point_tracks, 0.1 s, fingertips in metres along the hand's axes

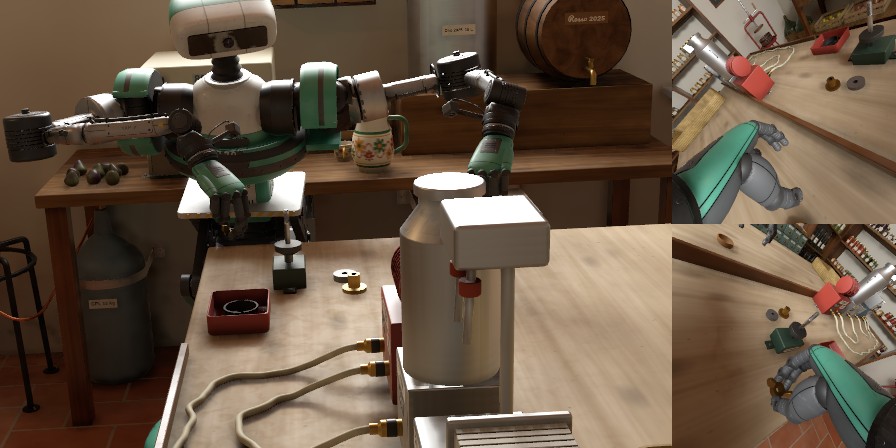R -198 11 1943, 4 95 30, 69 19 -69, 13, tips 16 29 124, 24 58 126, 7 56 125, -10 43 56, -22 42 51. L 268 -26 1863, 4 96 29, 40 -28 87, 64, tips 14 -7 124, 24 -86 125, 7 -86 125, -10 -40 66, -21 -39 59. Base. Camera 640, -4 -96 -29
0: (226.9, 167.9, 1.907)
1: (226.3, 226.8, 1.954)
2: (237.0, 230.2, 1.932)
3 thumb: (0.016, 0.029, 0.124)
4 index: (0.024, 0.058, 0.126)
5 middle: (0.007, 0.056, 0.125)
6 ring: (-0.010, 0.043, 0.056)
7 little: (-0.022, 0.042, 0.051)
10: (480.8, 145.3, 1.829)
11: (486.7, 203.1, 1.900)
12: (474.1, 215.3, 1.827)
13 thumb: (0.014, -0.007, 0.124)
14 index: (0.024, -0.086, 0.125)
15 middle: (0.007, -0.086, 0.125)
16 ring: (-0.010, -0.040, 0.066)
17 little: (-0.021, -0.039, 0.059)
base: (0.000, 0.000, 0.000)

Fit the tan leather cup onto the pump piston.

0: (227.0, 167.9, 1.907)
1: (228.4, 227.4, 1.950)
2: (234.9, 229.5, 1.936)
3 thumb: (0.016, 0.036, 0.122)
4 index: (0.023, 0.052, 0.124)
5 middle: (0.007, 0.055, 0.125)
7 little: (-0.021, 0.041, 0.052)
10: (505.1, 147.5, 1.854)
11: (509.9, 204.3, 1.926)
12: (498.5, 216.5, 1.853)
13 thumb: (0.015, -0.007, 0.124)
